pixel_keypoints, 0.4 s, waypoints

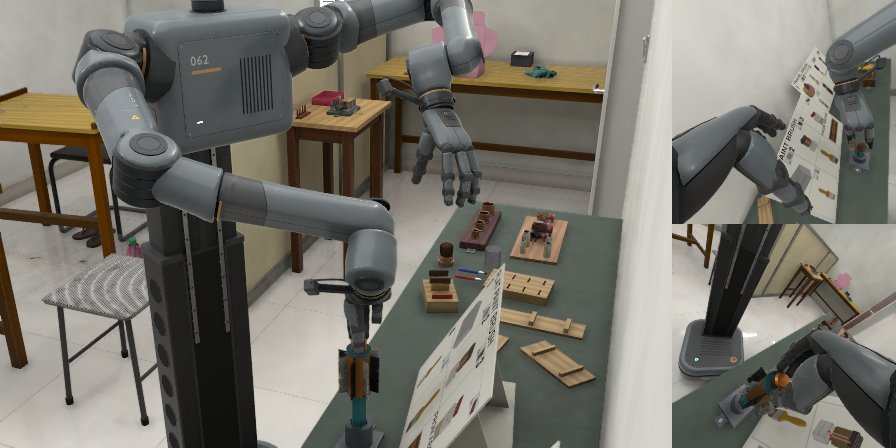R 37 192 1231, 1 92 39, 1 -39 92, 28, tips 17 25 124, 25 69 125, 6 69 125, -13 41 59. L 173 -64 1284, -13 94 32, -46 -34 82, 96, tips 17 13 122, 29 -106 123, 6 -107 125, -18 -107 121. Base. Camera 885, -1 -92 -39

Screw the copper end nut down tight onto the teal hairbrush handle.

R521574500521683497521657503t500496500i501503500m500503500r500499507 L610343500 B500500500
